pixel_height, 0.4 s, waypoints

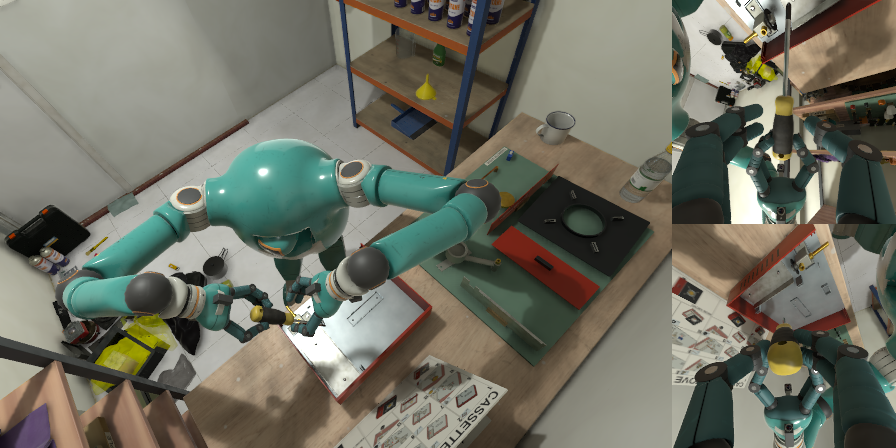R -250 700 239, 58 81 8, -11 -2 99, 23, tips 0 -21 144, 12 18 146, -12 20 146. L -180 710 247, -70 71 -6, 9 1 -100, 46, tips 0 32 145, 12 -31 147, -12 -31 146. Base. Camera 972, -11 83 54, 99 13 0

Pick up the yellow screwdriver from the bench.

R262315272500500500485t500526487i500478491m500479492 L298309270500500500499t500500500i500500500m500500500 B500500500
